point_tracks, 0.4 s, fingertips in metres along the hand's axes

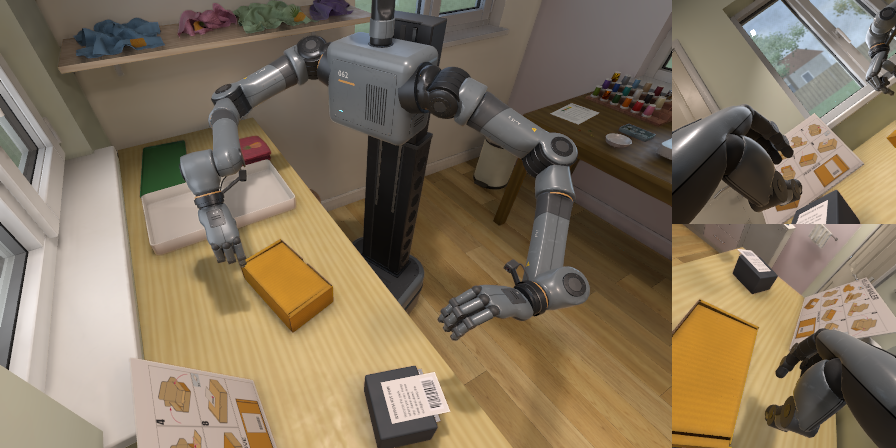R -242 78 834, 2 73 69, 40 62 -67, 21, tips 17 20 123, 26 72 125, 6 44 75, -13 40 66. L 220 187 652, -73 63 27, 61 43 67, 28, tips 17 -22 123, 25 -66 125, 6 -69 125, -14 -67 121. Base. Camera 783, -2 -73 -69
0: (222.9, 218.6, 0.751)
1: (233.2, 249.4, 0.847)
2: (236.7, 261.0, 0.820)
3 thumb: (0.017, 0.020, 0.123)
4 index: (0.026, 0.072, 0.125)
5 middle: (0.006, 0.044, 0.075)
6 ring: (-0.013, 0.040, 0.066)
10: (506.0, 285.3, 0.620)
11: (455.9, 324.8, 0.669)
12: (446.2, 318.8, 0.636)
13 thumb: (0.017, -0.022, 0.123)
14 index: (0.025, -0.066, 0.125)
15 middle: (0.006, -0.069, 0.125)
16 ring: (-0.014, -0.067, 0.121)
base: (0.000, 0.000, 0.000)

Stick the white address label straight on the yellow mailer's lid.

0: (222.9, 218.6, 0.751)
1: (233.2, 249.3, 0.847)
2: (236.7, 261.0, 0.820)
6 ring: (-0.013, 0.040, 0.067)
10: (551.8, 317.1, 0.568)
11: (491.1, 353.6, 0.619)
12: (482.8, 348.0, 0.593)
13 thumb: (0.017, -0.026, 0.123)
14 index: (0.025, -0.067, 0.124)
15 middle: (0.006, -0.068, 0.125)
16 ring: (-0.015, -0.067, 0.121)
